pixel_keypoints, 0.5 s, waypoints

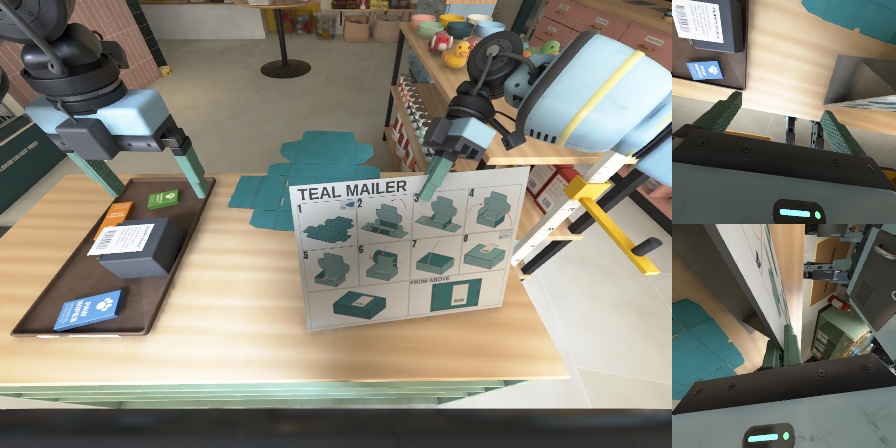R 154 -55 437, -41 87 27, 11 34 -93, 3. L -247 -52 347, -1 63 78, 100 2 0, 110. Base. Head 0 50. Camera 539, 0 -64 -77

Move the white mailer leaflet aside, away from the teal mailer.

R628341480586442476591446487 L258312501 B500500500 E501500
